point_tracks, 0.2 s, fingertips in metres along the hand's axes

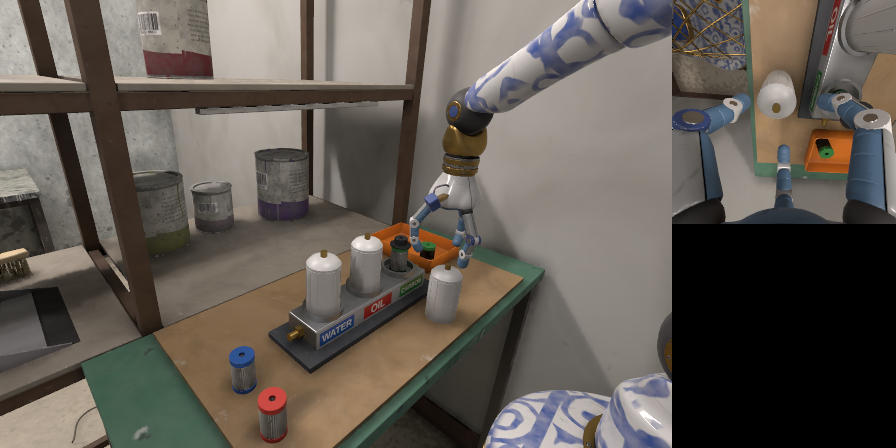R 210 47 683, -3 92 39, -32 -38 87, 84, tips 0 -50 146, 43 25 146, -44 25 147. Base. Camera 460, 3 -92 -38
0: (455.4, 187.1, 0.637)
1: (462.2, 260.2, 0.638)
2: (430.0, 236.2, 0.729)
3 thumb: (0.000, -0.050, 0.146)
4 index: (0.043, 0.025, 0.146)
5 middle: (-0.044, 0.025, 0.147)
base: (0.000, 0.000, 0.000)

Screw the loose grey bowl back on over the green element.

0: (459.1, 190.9, 0.633)
1: (467.9, 264.2, 0.635)
2: (432.1, 240.4, 0.724)
4 index: (0.044, 0.025, 0.146)
5 middle: (-0.044, 0.025, 0.146)
